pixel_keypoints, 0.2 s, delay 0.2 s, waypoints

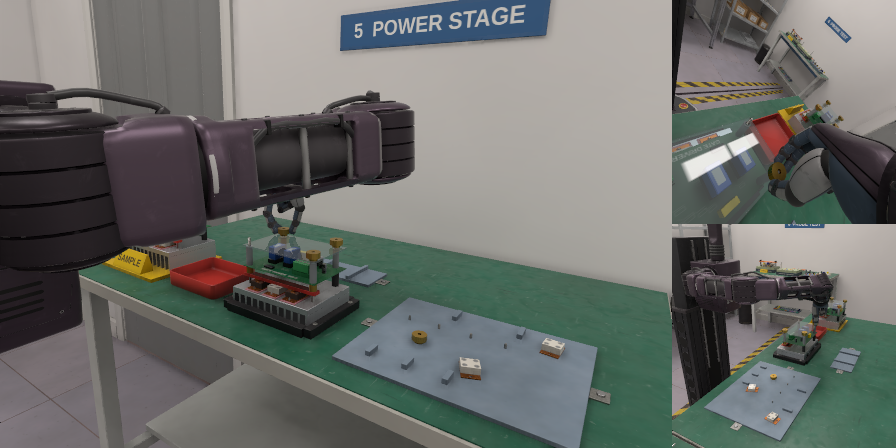R -95 7 795, -2 97 24, -97 -8 23, 15, tips 12 25 104, 20 54 105, 5 52 105, -9 36 47, -18 35 43. Base. Camera 324, 2 -97 -24

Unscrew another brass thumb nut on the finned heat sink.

R449406499457507487441502509t500497500i500504500m500504500r500500500l500500500 B500500500
